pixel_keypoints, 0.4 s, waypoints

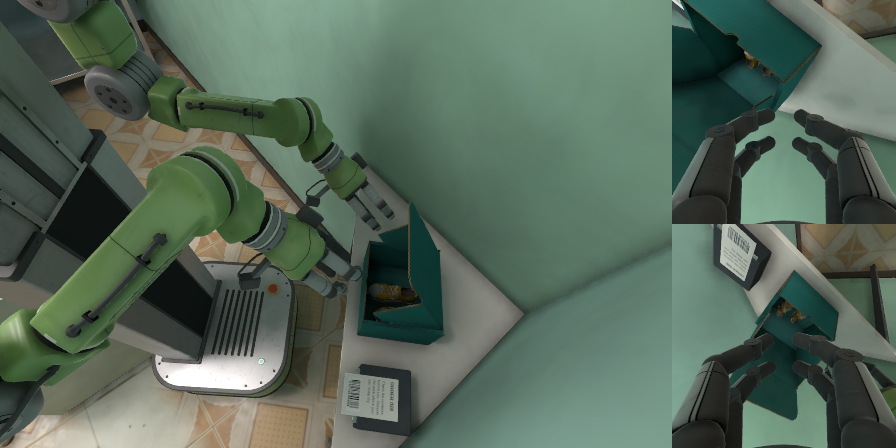R 9 73 497, 60 43 67, -44 -52 73, 20, tips 18 -18 146, 18 18 146, -18 18 147, -18 -18 147. L 90 -17 657, 64 65 41, -17 -41 90, 20, tips 18 18 147, 18 -18 147, -18 -18 147, -18 18 147. Base. Camera 701, 4 -52 -85

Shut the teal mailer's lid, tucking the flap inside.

R477448433535518448513509453t500499500i500500500m500499500r500500500 L528425509550491511565495504t500501500i500500500m500500500r500500500 B500500500
